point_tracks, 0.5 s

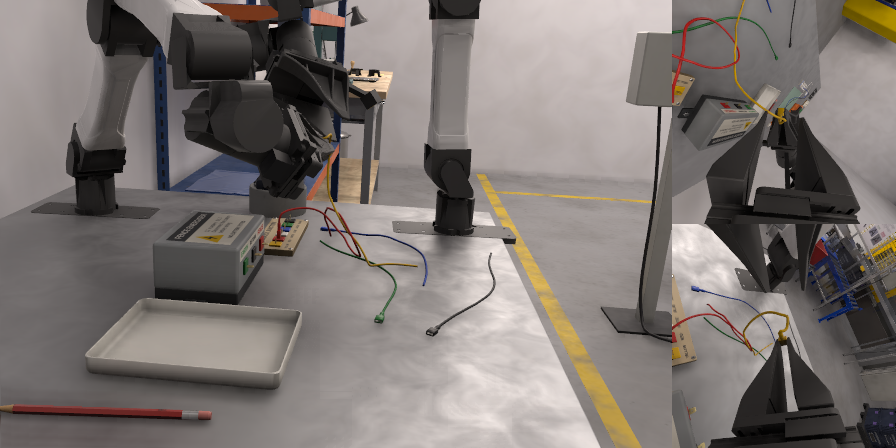R -15 -96 850, 75 26 61, 60 -66 -45, 9. L 2 -137 906, 14 74 -65, 43 -64 -64, 38. Camera 1168, 4 -96 -28
0: (245.6, 114.5, 0.777)
1: (316.5, 156.1, 0.856)
2: (329.6, 140.3, 0.843)
10: (325.3, 71.5, 0.985)
11: (345.9, 107.5, 0.888)
12: (327.7, 138.5, 0.925)

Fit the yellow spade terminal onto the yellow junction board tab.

0: (245.6, 114.5, 0.777)
1: (318.4, 153.8, 0.854)
2: (327.6, 142.7, 0.845)
10: (310.8, 69.3, 0.973)
11: (327.5, 110.2, 0.882)
12: (315.2, 132.1, 0.907)
